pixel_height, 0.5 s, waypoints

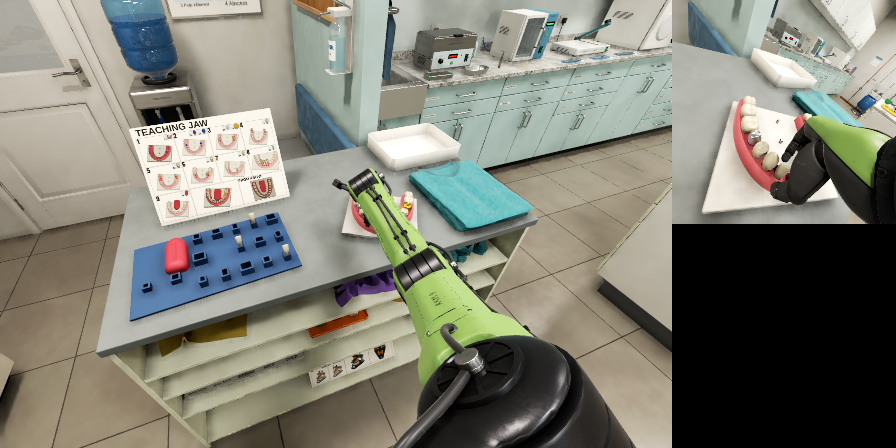R 110 606 698, -6 100 7, 61 -2 79, 19, tips 14 23 124, 15 71 125, 7 43 72, -10 40 65. Base. Head -42 42. Camera 663, 0 67 74, 100 0 0

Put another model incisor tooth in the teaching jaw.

R372213074499500499501t500499500i500500500m499501503r500500501
